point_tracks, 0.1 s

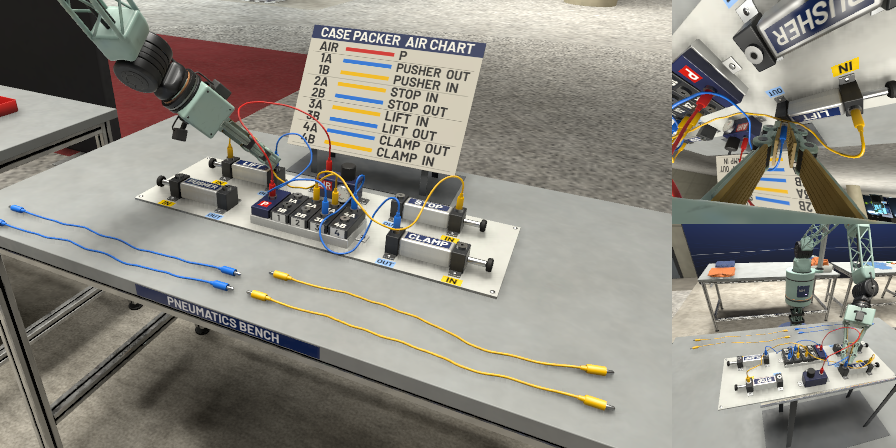R -156 -152 1239, 60 44 67, -51 -44 74, 12. Camera 567, 3 -87 -49
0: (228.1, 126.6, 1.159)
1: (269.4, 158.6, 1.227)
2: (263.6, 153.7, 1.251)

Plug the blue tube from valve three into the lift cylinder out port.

0: (228.8, 131.1, 1.164)
1: (268.5, 162.2, 1.237)
2: (264.8, 159.0, 1.252)
